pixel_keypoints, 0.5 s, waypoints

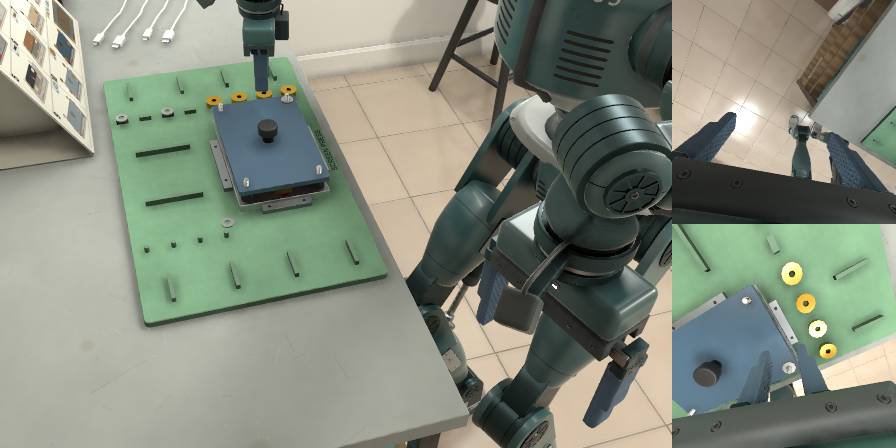R -121 -240 1313, -3 72 70, -3 -70 72, 30. L 166 107 648, -3 72 70, -58 -58 57, 110. Base. Camera 842, 3 -72 -70

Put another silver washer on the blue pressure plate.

R332183499339295500342268500 L739544500
